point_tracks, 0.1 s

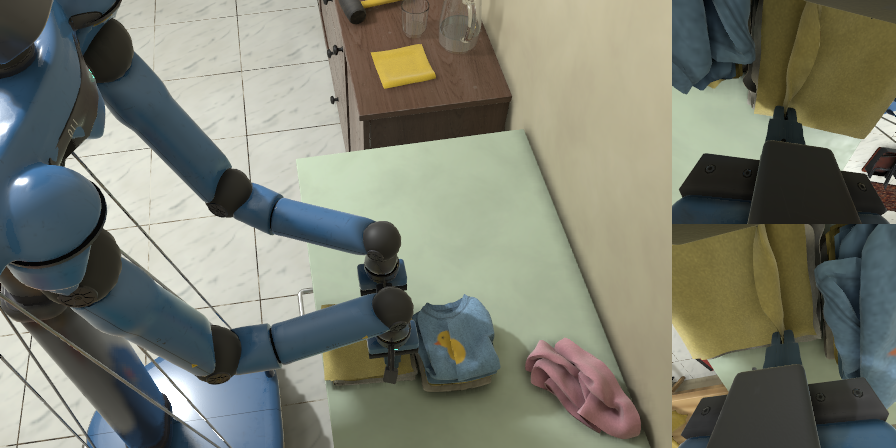R 113 276 1432, 6 57 82, 99 -12 1, 2. L 99 167 1511, 6 60 80, -99 13 -2, 3. Base. Camera 2172, -5 -58 -81
0: (391.0, 333.3, 1.333)
1: (385.2, 359.9, 1.432)
2: (396.1, 358.5, 1.432)
10: (380.9, 270.1, 1.415)
11: (376.3, 301.7, 1.511)
12: (386.8, 300.3, 1.511)
base: (0.000, 0.000, 0.000)

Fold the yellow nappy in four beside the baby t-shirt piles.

0: (395.9, 335.1, 1.342)
1: (385.1, 362.0, 1.440)
2: (403.3, 359.8, 1.441)
10: (385.6, 272.7, 1.423)
11: (377.8, 303.8, 1.519)
12: (392.9, 301.9, 1.520)
